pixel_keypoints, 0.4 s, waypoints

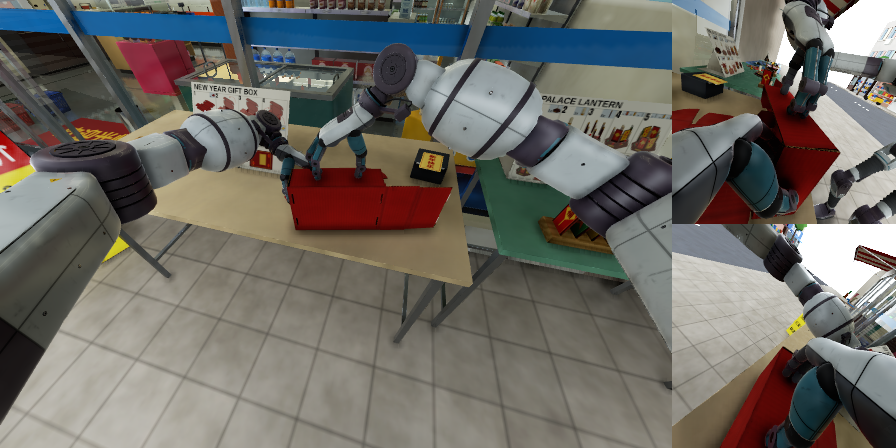R 6 -138 596, 0 66 75, -100 0 0, 86, tips 20 5 153, 30 112 154, 6 111 154. L -104 -83 681, 2 100 -4, -100 2 -2, 51, tips 21 -25 153, 30 -99 155, 6 -94 154. Base. Head 0 48. Camera 1345, 0 -67 -74

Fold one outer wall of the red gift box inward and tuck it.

R502359505523424504481424504t501499500i500500500m500501500 L464405495452462496473464492t500496499i500507499m500505499
